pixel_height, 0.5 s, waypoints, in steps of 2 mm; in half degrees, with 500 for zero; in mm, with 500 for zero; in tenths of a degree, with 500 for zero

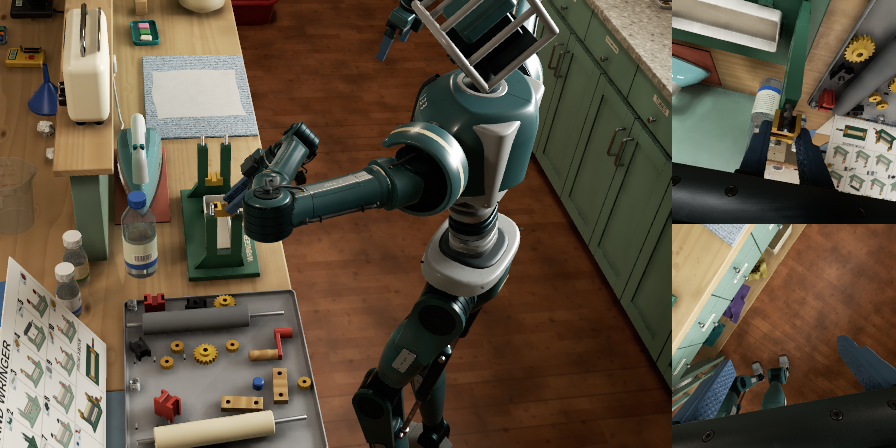R 238 1093 1953, -23 96 12, 50 1 87, 110. L -113 1222 1465, -66 74 -13, 19 0 -98, 27. Base. Camera 2286, 6 65 76, 100 -9 0

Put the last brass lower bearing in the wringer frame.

R391045596 L229221504500500499491 B500500500
